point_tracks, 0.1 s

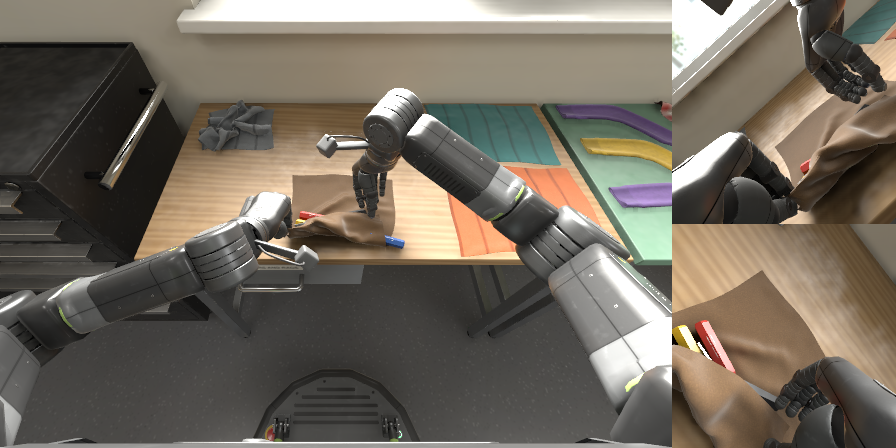R 67 -37 632, 10 85 52, -23 -49 84, 29, tips 15 25 125, 21 69 125, 4 69 126, -12 70 122, -27 72 109. L -100 8 590, 4 33 94, -17 93 -32, 0, tips 13 -41 125, 20 -52 126, 3 -48 126, -13 -47 122, -27 -49 109. Base. Head 0 52. Camera 1338, 0 -56 -83
0: (363.4, 150.6, 0.569)
1: (370.2, 211.0, 0.611)
2: (362.8, 200.7, 0.653)
3: (0.015, 0.025, 0.125)
4: (0.021, 0.069, 0.125)
5: (0.004, 0.069, 0.126)
6: (-0.012, 0.070, 0.122)
7: (-0.027, 0.072, 0.109)
10: (269.1, 203.6, 0.477)
11: (283.1, 231.9, 0.587)
12: (285.4, 222.4, 0.593)
13: (0.013, -0.041, 0.125)
14: (0.020, -0.052, 0.126)
15: (0.003, -0.048, 0.126)
16: (-0.013, -0.047, 0.122)
17: (-0.027, -0.049, 0.109)
base: (0.000, 0.000, 0.000)
head: (0.000, 0.907)

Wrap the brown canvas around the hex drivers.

0: (363.1, 152.3, 0.572)
1: (369.9, 212.3, 0.614)
2: (362.5, 201.9, 0.656)
6: (-0.013, 0.070, 0.122)
10: (268.9, 203.5, 0.477)
11: (282.9, 231.9, 0.587)
12: (285.2, 222.4, 0.593)
13: (0.018, -0.065, 0.115)
14: (0.019, -0.036, 0.120)
15: (0.004, -0.041, 0.123)
head: (-0.002, 0.906)
